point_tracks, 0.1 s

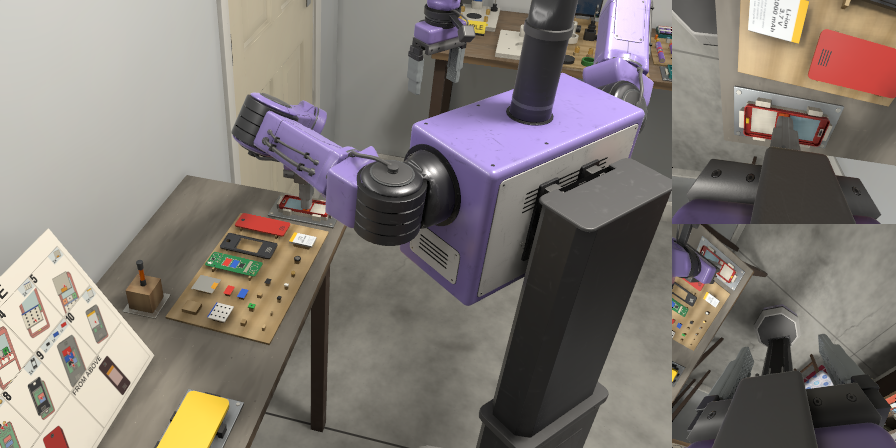R 198 -290 1388, -2 80 60, 82 -33 47, 94. L -69 -52 1594, -3 79 61, -96 -18 19, 0. Base. Camera 962, 3 -80 -61
0: (440.0, 22.1, 1.315)
1: (411.4, 86.5, 1.361)
2: (453.8, 73.4, 1.415)
10: (305.5, 156.7, 1.521)
11: (301.4, 200.0, 1.596)
12: (309.6, 201.5, 1.592)
base: (0.000, 0.000, 0.000)

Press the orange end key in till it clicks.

0: (440.4, 22.1, 1.314)
1: (411.8, 86.5, 1.360)
2: (454.2, 73.3, 1.413)
10: (305.4, 150.3, 1.509)
11: (301.3, 194.2, 1.584)
12: (309.5, 195.7, 1.580)
